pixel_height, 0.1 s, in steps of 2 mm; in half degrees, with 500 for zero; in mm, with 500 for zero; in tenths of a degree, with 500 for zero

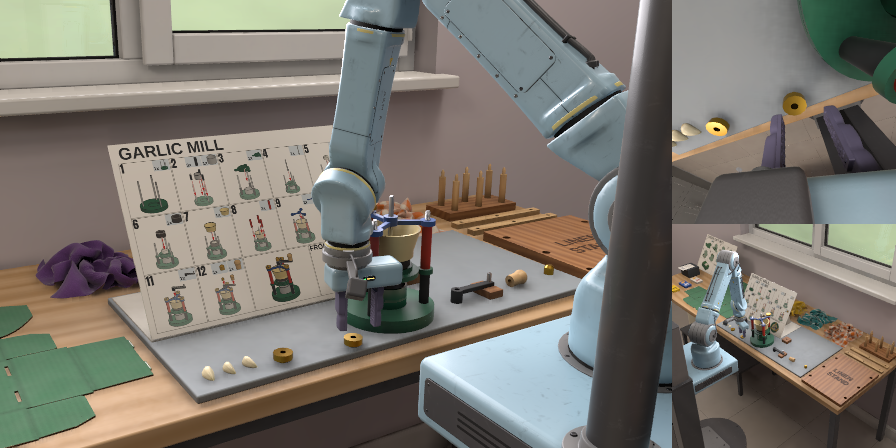R 20 439 980, 0 100 0, 94 0 33, 40. Base. Camera 1252, 0 29 96, 100 -1 0

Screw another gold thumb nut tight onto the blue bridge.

R342326402500500500500 B500500500
